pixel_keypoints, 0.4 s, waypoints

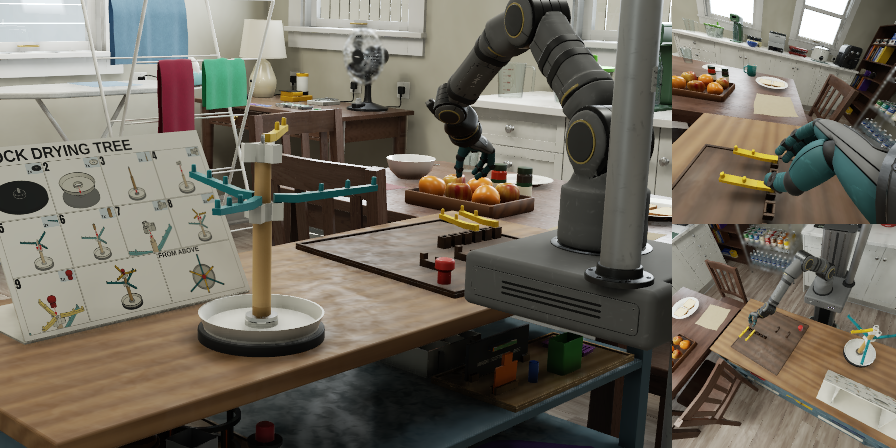R 271 -106 2108, -22 72 66, 93 -5 37, 25, tips 12 20 105, 18 58 106, 3 58 105. Base. Camera 495, 2 -98 -21

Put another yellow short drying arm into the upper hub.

R670408554636473545651469552t500500500m500500500 B500500500
